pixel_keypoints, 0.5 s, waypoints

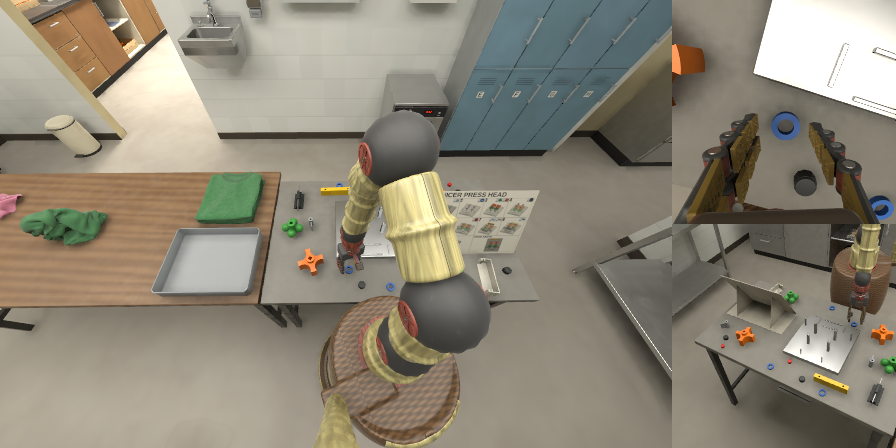R 54 174 950, 0 55 83, 93 -30 20, 54. Base. Camera 1740, 0 -55 -84

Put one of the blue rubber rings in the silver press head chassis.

R513546526508567527517561520 B500500500
